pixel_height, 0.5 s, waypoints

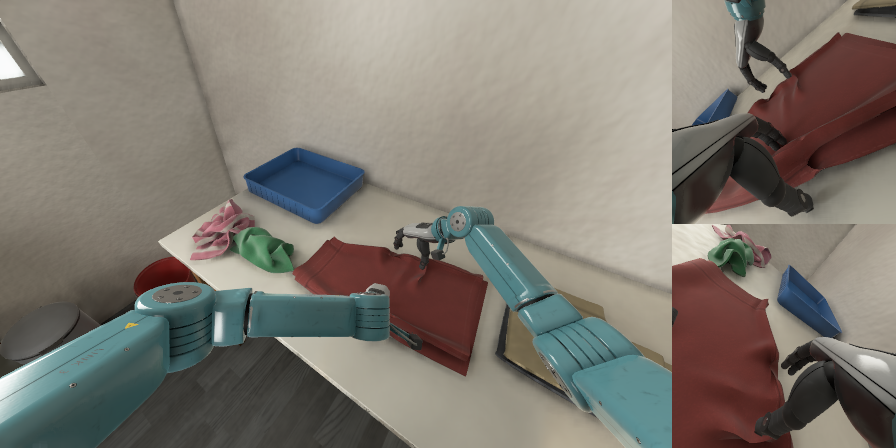R 212 550 478, 0 100 0, -57 0 82, 77, tips 15 1 125, 21 93 126, 4 93 125. L 96 583 306, 0 100 1, -26 1 -97, 78, tips 15 0 124, 21 -93 125, 4 -94 125. Base. Head 0 42. Camera 600, 0 67 74, 100 0 0

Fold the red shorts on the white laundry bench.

R410252052500539500505t500497500i500503500m500503500 L374316016499500500499t499500500i500499500m500501500 B500500500
